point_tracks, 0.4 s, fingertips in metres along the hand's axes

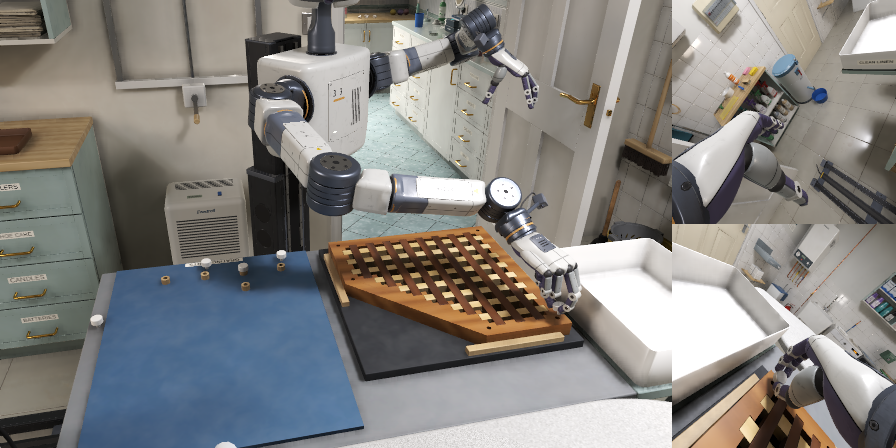R 415 148 1039, 16 96 24, 55 11 -82, 13, tips 15 33 124, 24 61 125, 6 61 125, -10 42 56, -22 41 51. L 462 -327 1488, 0 88 47, -95 -15 27, 96, tips 15 12 123, 21 -106 124, 4 -106 125, -13 -107 122, -28 -104 102. Base. Camera 700, 1 -88 -48
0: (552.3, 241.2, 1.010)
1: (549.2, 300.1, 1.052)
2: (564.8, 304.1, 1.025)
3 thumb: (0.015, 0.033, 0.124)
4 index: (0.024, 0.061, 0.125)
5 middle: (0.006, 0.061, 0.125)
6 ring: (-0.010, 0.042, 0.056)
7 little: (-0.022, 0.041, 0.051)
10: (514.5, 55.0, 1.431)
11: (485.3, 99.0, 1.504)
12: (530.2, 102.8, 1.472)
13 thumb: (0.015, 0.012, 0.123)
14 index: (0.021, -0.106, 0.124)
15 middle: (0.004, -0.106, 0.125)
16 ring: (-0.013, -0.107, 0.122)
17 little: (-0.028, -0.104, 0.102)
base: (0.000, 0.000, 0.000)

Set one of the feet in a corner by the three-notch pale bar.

0: (551.4, 243.8, 1.012)
1: (551.3, 303.4, 1.049)
2: (560.7, 305.9, 1.032)
3 thumb: (0.016, 0.049, 0.119)
4 index: (0.023, 0.053, 0.123)
5 middle: (0.005, 0.053, 0.122)
6 ring: (-0.010, 0.043, 0.056)
10: (514.6, 55.1, 1.432)
11: (485.4, 99.0, 1.505)
12: (530.3, 102.9, 1.473)
